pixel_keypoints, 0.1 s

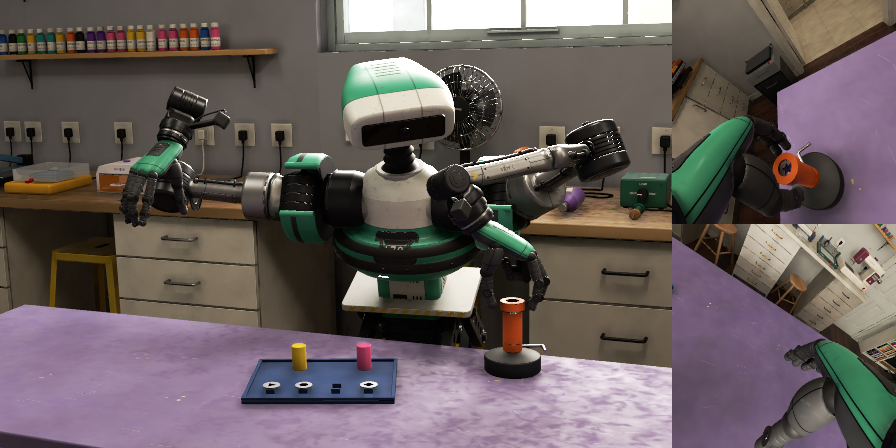R -324 -19 1917, 3 98 19, -55 18 -82, 96, tips 15 -12 123, 21 106 124, 4 106 125, -13 107 122, -28 104 102. L 291 127 1698, 2 98 19, -99 0 10, 49, tips 16 -15 125, 24 -79 126, 7 -79 125, -10 -40 66, -21 -39 59. Base. Camera 1401, -3 -98 -19

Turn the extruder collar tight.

R322389500347476500305492500 L674507499655616493693610507t500500500i500500500m500499500r500500500l500500500 B500500500
